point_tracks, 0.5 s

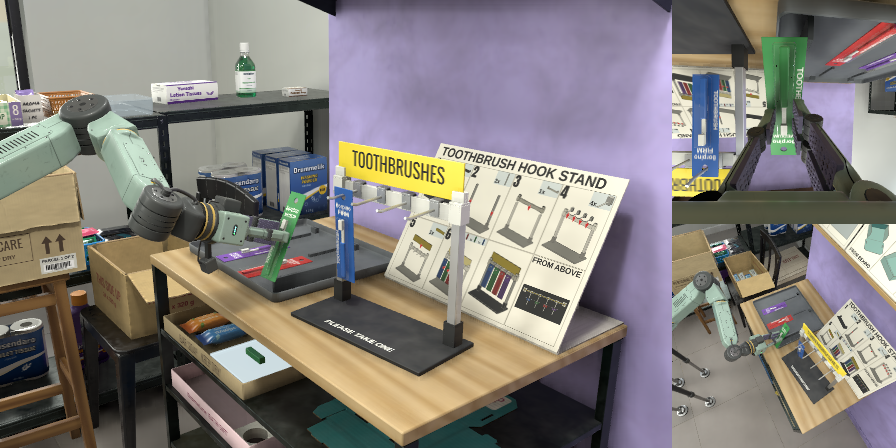R -113 19 1216, 69 15 71, -68 -21 71, 22. Base. Camera 1350, 0 -96 -29
0: (220.0, 223.8, 1.131)
1: (280.3, 235.7, 1.202)
2: (266.4, 230.8, 1.231)
base: (0.000, 0.000, 0.000)

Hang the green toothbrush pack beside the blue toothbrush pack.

0: (240.1, 265.7, 1.026)
1: (306.9, 250.4, 1.090)
2: (291.4, 244.8, 1.118)
